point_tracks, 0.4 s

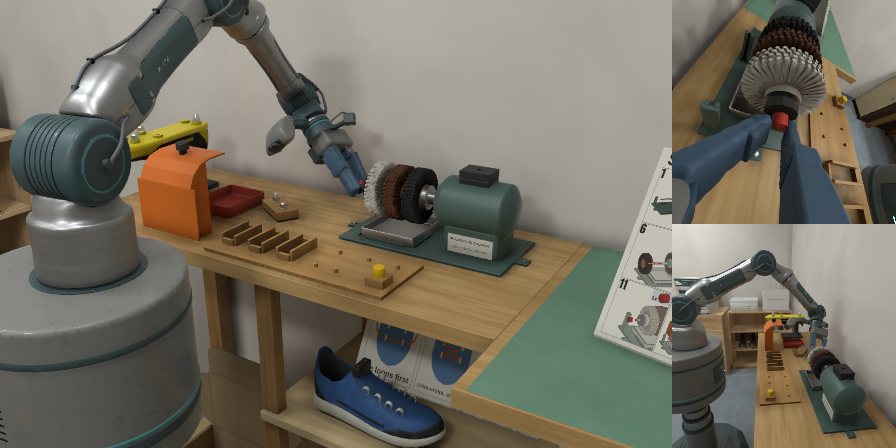R 40 -74 1514, 49 80 -35, -64 5 -77, 17. Base. Camera 569, -3 -93 -37
0: (326.1, 142.7, 1.556)
1: (360.1, 186.7, 1.528)
2: (348.9, 187.0, 1.500)
base: (0.000, 0.000, 0.000)

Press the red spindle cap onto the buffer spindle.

0: (326.0, 142.9, 1.557)
1: (361.5, 186.9, 1.533)
2: (347.1, 187.2, 1.495)
base: (0.000, 0.000, -0.001)
